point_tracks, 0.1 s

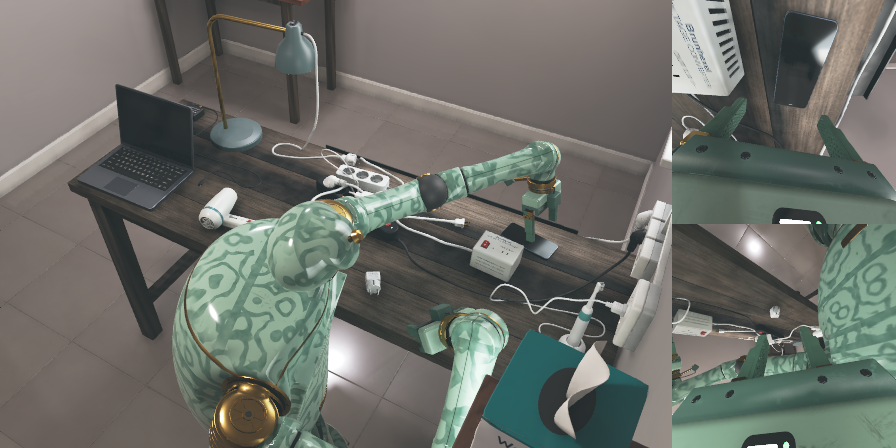R 175 200 1187, -29 7 95, -90 32 -30, 44. L 544 7 1593, 19 82 54, 71 -49 50, 100. Base. Camera 2029, -2 -72 -70
0: (452.9, 330.4, 1.073)
1: (437.5, 318.3, 1.197)
2: (409.6, 330.4, 1.178)
10: (540.6, 186.9, 1.528)
11: (552.7, 214.6, 1.623)
12: (528.4, 237.1, 1.563)
base: (0.000, 0.000, 0.000)

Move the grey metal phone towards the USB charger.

0: (452.9, 330.5, 1.073)
1: (437.4, 318.4, 1.197)
2: (409.5, 330.5, 1.178)
10: (540.0, 191.7, 1.545)
11: (551.9, 218.0, 1.641)
12: (529.0, 241.4, 1.580)
